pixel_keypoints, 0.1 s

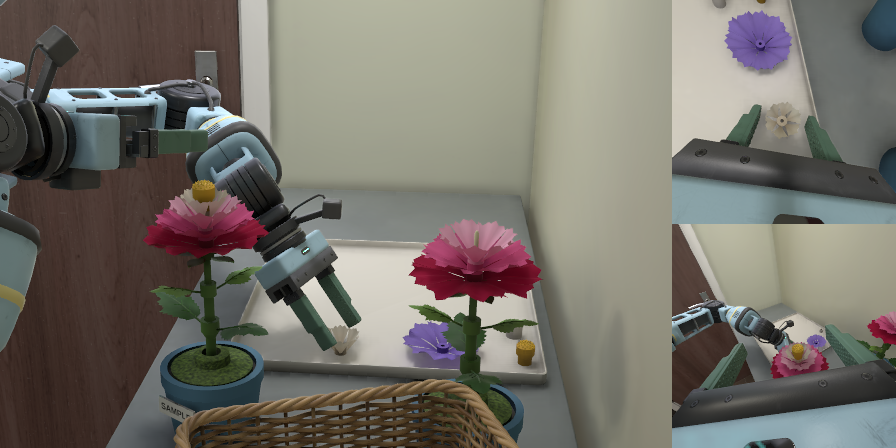R -183 -85 987, 56 -9 83, 83 10 -55, 110. L 3 134 1293, 55 83 2, -45 32 -83, 62. Camera 619, 0 -94 -35

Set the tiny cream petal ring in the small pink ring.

R219373500 L450538501488671502514635499
